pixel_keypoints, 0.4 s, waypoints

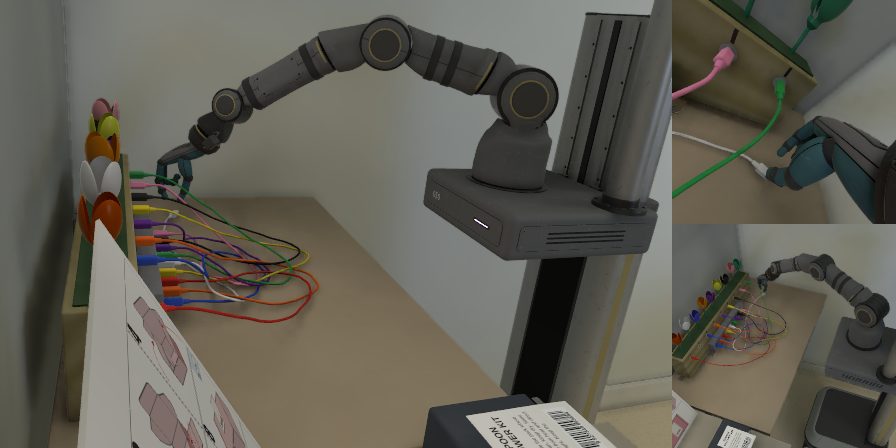R -324 -57 1184, -12 96 24, -98 -15 14, 9, tips 12 24 104, 13 55 105, 5 36 62. Base. Camera 413, 10 -94 -33

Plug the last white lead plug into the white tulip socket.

R339392508345482508329478509t500500500i500500500m500500500 B500500500
